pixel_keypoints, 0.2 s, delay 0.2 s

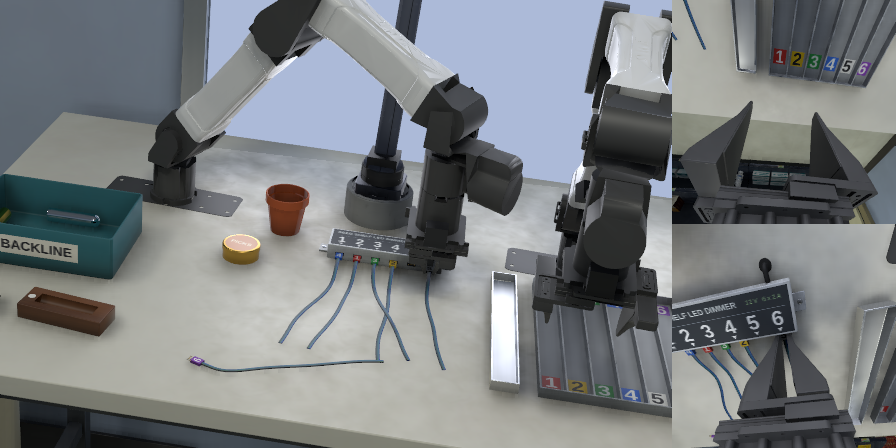R 128 57 1526, -9 86 50, 99 14 -7, 9. L 274 105 1238, -9 88 47, 98 17 -14, 75. Camera 750, 10 -88 -46

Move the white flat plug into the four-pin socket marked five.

R604452492585569488600572488 L766498500
